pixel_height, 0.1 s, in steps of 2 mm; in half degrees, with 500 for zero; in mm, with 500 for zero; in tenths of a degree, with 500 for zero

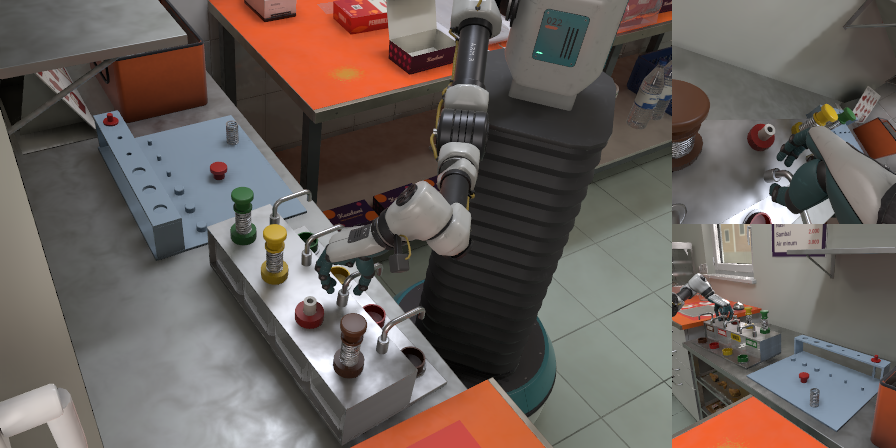R 75 876 816, 0 100 2, -98 -1 20, 31, tips 15 24 125, 24 70 125, 6 70 125, -10 40 65, -21 39 59. Base. Camera 1834, 5 67 74, 100 -7 0

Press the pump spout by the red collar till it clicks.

R345270499500494500489t501507499i500498500m500498500r500500500l500500500 B500500500
